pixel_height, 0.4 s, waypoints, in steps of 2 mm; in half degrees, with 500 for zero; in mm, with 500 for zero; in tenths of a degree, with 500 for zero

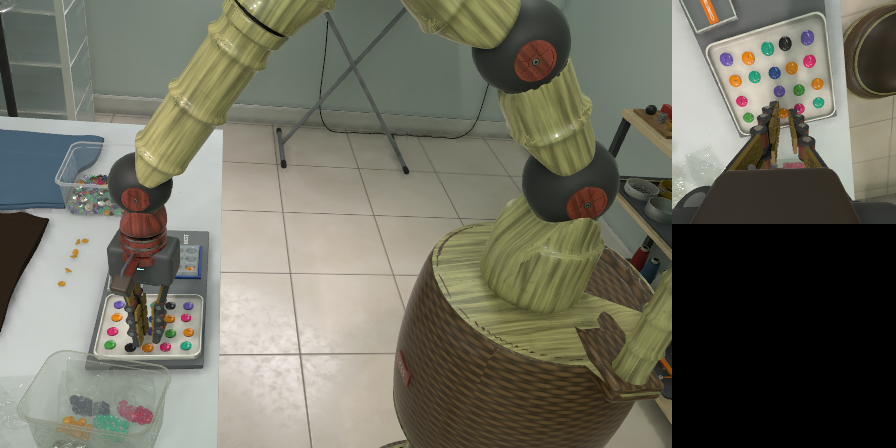R -197 733 697, 0 100 1, 100 0 -7, 13. Base. Camera 1527, 8 57 82, 99 -14 0

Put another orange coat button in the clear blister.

R148334390500500500500 B500500500
